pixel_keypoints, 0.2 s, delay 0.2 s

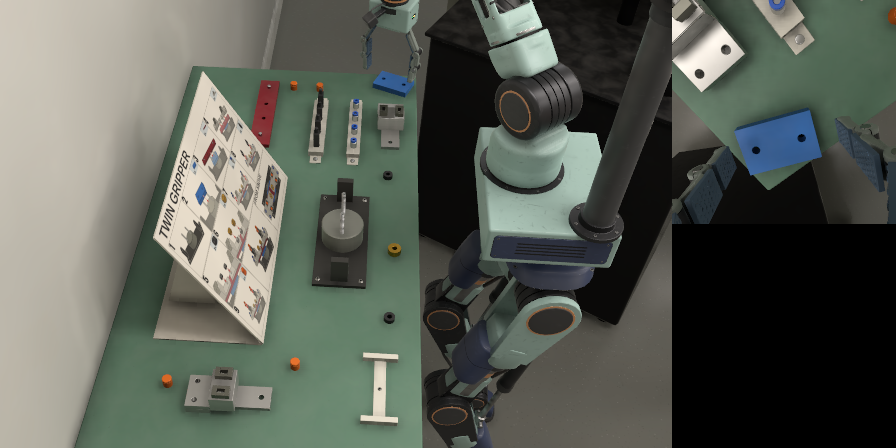R 124 -362 1841, -1 68 73, -89 -34 30, 100. Base. Camera 1144, 1 -69 -73

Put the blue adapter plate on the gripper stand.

R559218515580293514534272514 B500500500
